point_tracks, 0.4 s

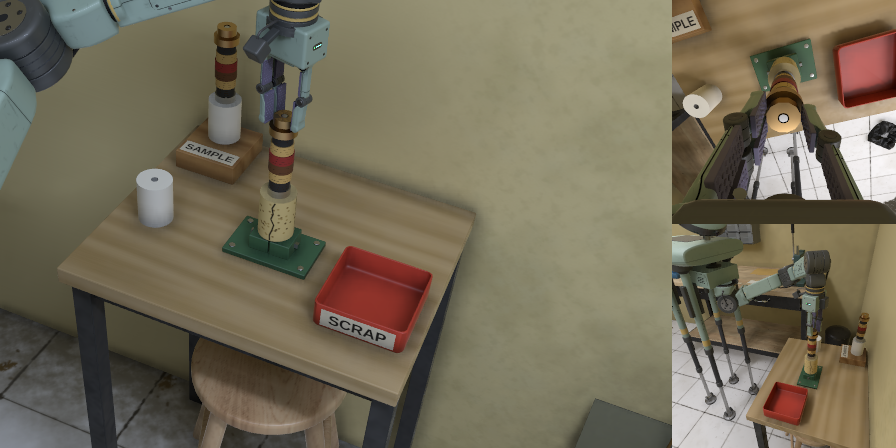R -70 -156 1217, -11 76 64, 80 45 -40, 33. Camera 920, 10 -76 -64
0: (290.9, 33.6, 1.140)
1: (269.8, 103.5, 1.228)
2: (299.3, 118.8, 1.206)

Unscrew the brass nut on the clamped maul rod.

0: (290.6, 33.5, 1.140)
1: (278.6, 108.1, 1.221)
2: (289.7, 113.9, 1.213)
